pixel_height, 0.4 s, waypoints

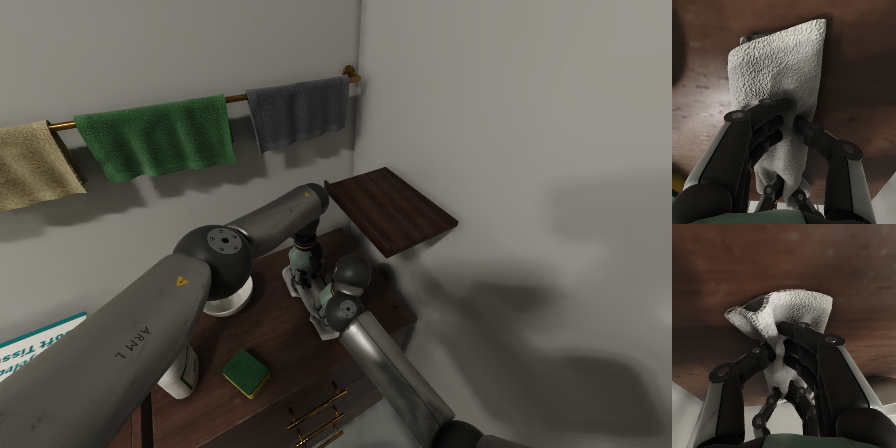R -13 673 390, -20 96 19, -83 -6 -56, 5, tips 0 -17 145, 23 2 146, 0 6 147, -23 5 148. L -84 671 504, -3 100 0, 88 2 48, 11, tips 0 21 144, 23 -1 145, 0 -8 147, -23 -7 147. Base. Head -8 42. Camera 706, 0 67 74, 100 0 0

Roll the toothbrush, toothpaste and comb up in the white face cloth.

R331309042501501499495t500509497i500498499m500495498r500492497 L307275044501500498489t500492498i500502500m500505498r500506498
